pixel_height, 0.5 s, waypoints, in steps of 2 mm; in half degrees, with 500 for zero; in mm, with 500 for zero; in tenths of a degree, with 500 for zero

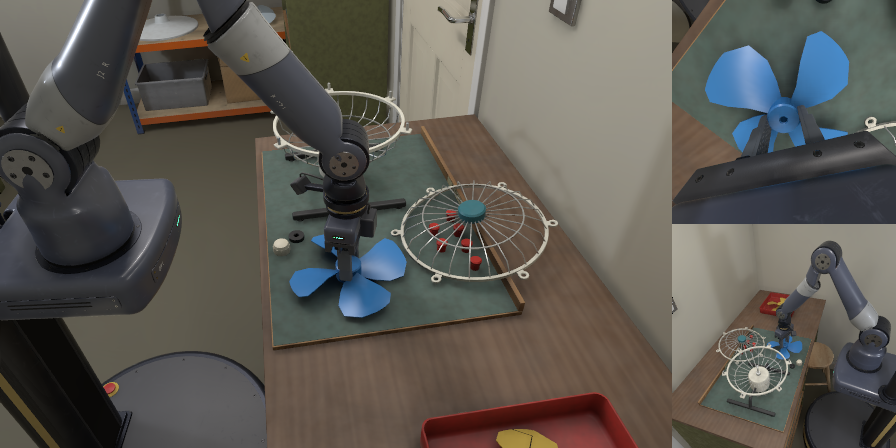R -4 601 621, 0 100 0, 24 0 97, 40. Base. Camera 1465, -3 64 77, 100 4 0

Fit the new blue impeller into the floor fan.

R343162523500500500490 B500500500
